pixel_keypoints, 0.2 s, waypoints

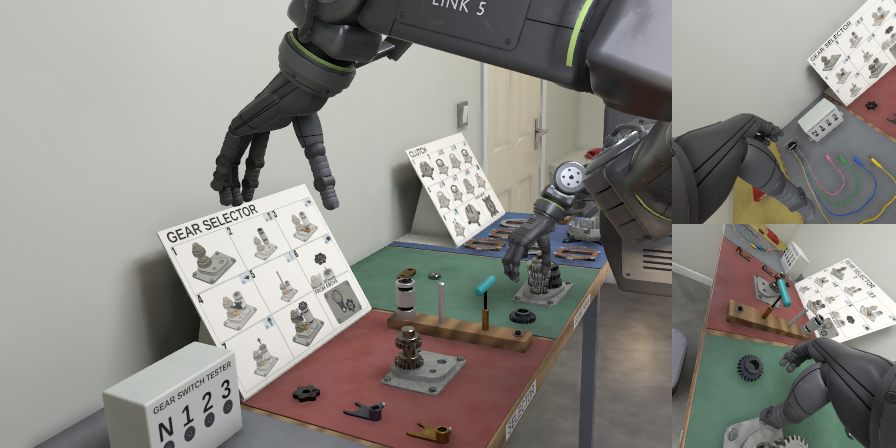R 388 98 1302, 6 97 25, -94 14 -30, 58, tips 13 4 105, 20 75 105, 5 74 105, -8 34 55, -18 33 48. L -48 -26 601, 6 97 24, 85 8 -52, 81, tips 13 10 103, 18 -89 104, 3 -90 105, -11 -90 102, -24 -88 86. Base. Camera 514, -6 -97 -24

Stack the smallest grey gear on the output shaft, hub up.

R686524478698605482671617475t500500500i500500500m500500500r500500500l501500501 L437258500493461500406452500 B500500500
